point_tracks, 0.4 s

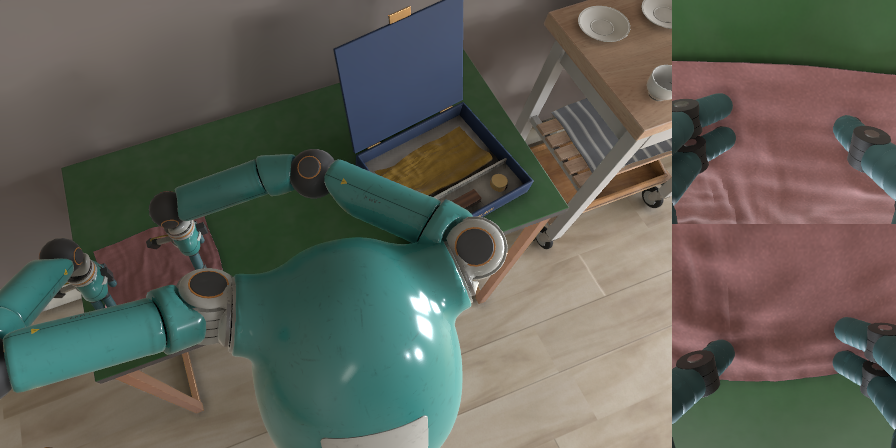R -325 73 1219, 2 43 90, -35 -84 41, 61, tips 0 -40 145, 12 39 147, -12 39 147. L -510 169 1176, 4 46 89, -36 -82 44, 62, tips 0 40 146, 12 -39 146, -12 -39 147. Base. Camera 1151, -2 -44 -90
0: (184.0, 232.8, 1.111)
1: (202.6, 268.7, 1.202)
2: (194.6, 239.1, 1.236)
3: (0.000, -0.040, 0.145)
4: (0.012, 0.039, 0.147)
5: (-0.012, 0.039, 0.147)
10: (88.8, 277.7, 1.070)
11: (110.5, 281.0, 1.194)
12: (116.3, 312.5, 1.159)
13: (0.000, 0.040, 0.146)
14: (0.012, -0.039, 0.146)
15: (-0.012, -0.039, 0.147)
base: (0.000, 0.000, 0.000)

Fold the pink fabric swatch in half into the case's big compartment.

0: (186.6, 236.7, 1.129)
1: (204.8, 271.8, 1.220)
2: (196.7, 242.4, 1.254)
4: (0.012, 0.038, 0.146)
10: (93.2, 281.2, 1.087)
11: (114.0, 284.0, 1.212)
12: (119.9, 315.2, 1.176)
14: (0.012, -0.039, 0.147)
15: (-0.012, -0.038, 0.147)
